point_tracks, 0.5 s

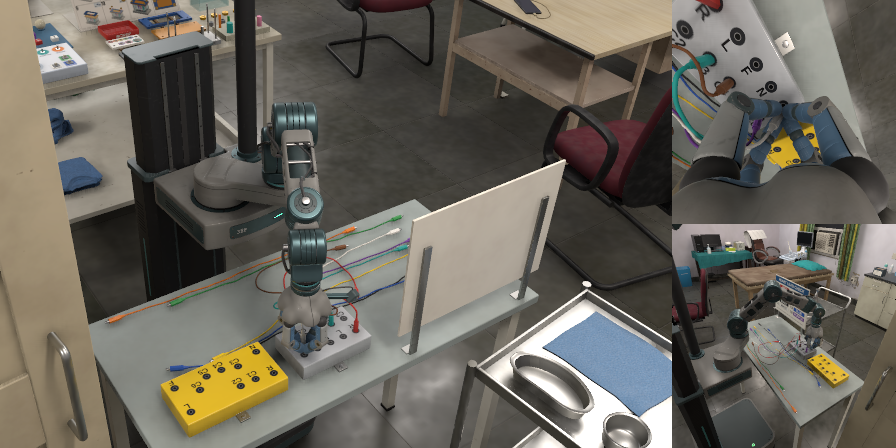R -69 254 1692, -5 80 59, -64 43 -63, 6, tips 0 -17 155, 10 0 155, 0 8 155, -15 0 154. Base. Camera 1289, 5 -80 -60
0: (303.8, 300.9, 1.621)
1: (306.3, 340.1, 1.700)
2: (298.0, 346.6, 1.684)
3: (0.000, -0.017, 0.155)
4: (0.010, 0.000, 0.155)
5: (0.000, 0.008, 0.155)
6: (-0.015, 0.000, 0.154)
base: (0.000, 0.000, 0.000)

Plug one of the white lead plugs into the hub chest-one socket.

0: (287.5, 278.7, 1.624)
1: (292.6, 329.4, 1.674)
2: (286.0, 333.0, 1.660)
3: (0.000, -0.011, 0.153)
4: (-0.002, 0.000, 0.149)
5: (0.000, -0.002, 0.149)
6: (-0.008, -0.001, 0.150)
